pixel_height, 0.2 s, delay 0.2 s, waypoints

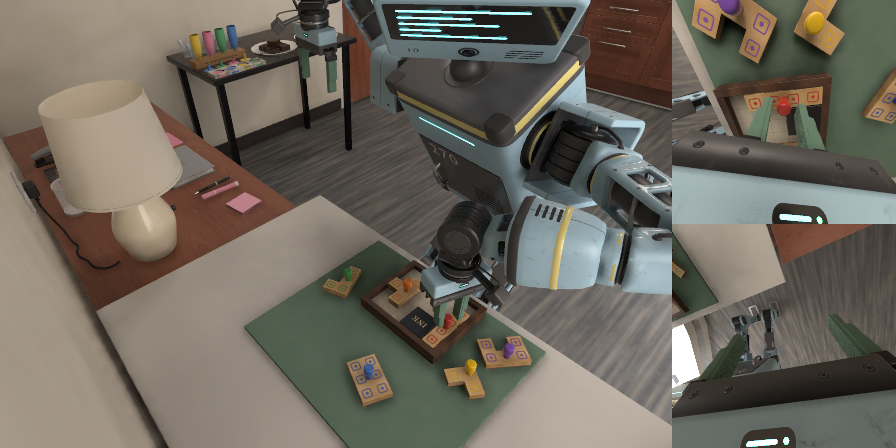R -60 378 1028, 0 100 0, -54 0 84, 110. L 179 645 518, -1 100 0, -94 -1 -35, 30. Base. Camera 714, -3 63 78, 100 5 0

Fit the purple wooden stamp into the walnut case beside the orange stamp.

R317079337 L448309087501500500510 B500500500
